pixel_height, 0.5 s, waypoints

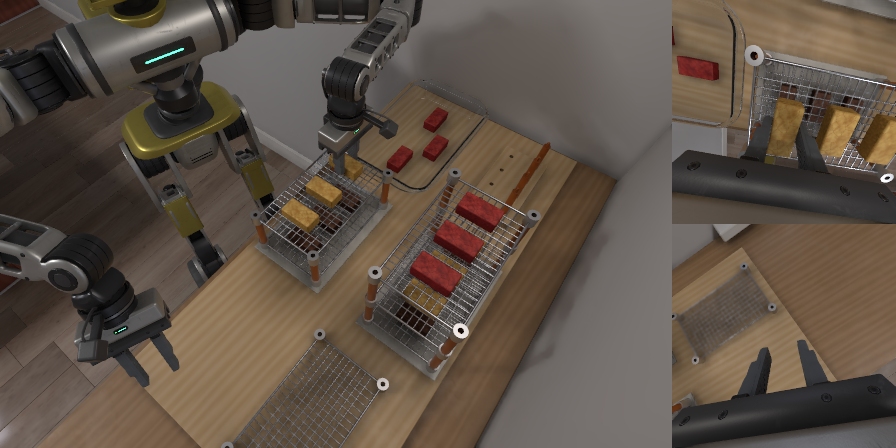R -281 641 140, 25 87 -44, -87 0 -49, 36. L 12 654 558, 0 100 0, -64 0 -76, 31. Base. Camera 828, -1 85 53, 100 1 0

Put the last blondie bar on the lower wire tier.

R157368187 L344164168500496500499 B500500500
